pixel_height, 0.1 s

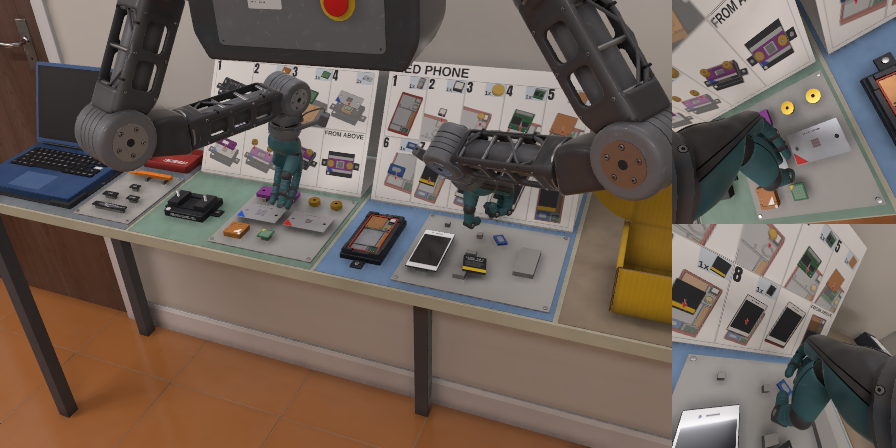R 231 701 1074, 0 100 1, 83 0 56, 12, tips 17 28 106, 18 66 107, 6 43 74, -10 40 66. L -157 689 1183, -25 77 -59, -6 -62 -78, 15, tips 15 -32 124, 21 -62 126, 4 -62 125, -12 -63 122. Camera 743, -4 54 84, 100 7 0

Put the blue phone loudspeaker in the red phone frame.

R498229032499535500501t500500500i499501500m500500500r500500501 L283200054t500501500i500500499m500500500r500500500
